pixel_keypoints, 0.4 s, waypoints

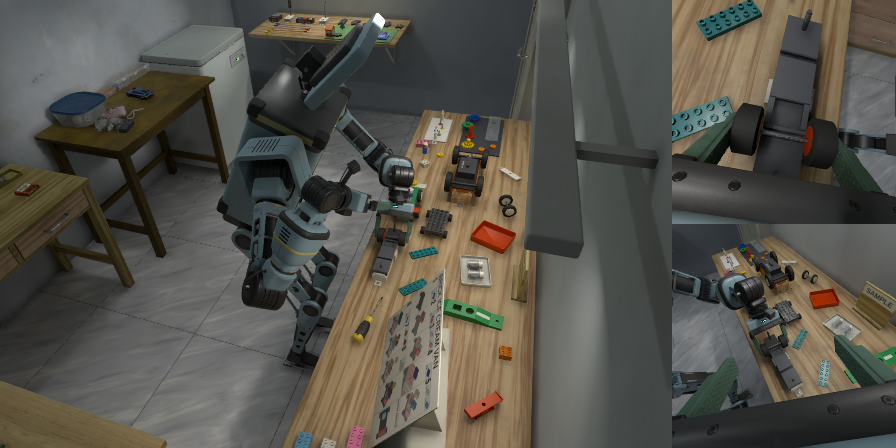R 84 -65 1278, 58 2 82, 77 31 -55, 110. L 191 44 1612, -14 98 13, -95 -17 27, 95. Base. Camera 1127, -4 -76 -64

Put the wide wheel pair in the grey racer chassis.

R505458500511453500550473500 L560470505539517503569525506
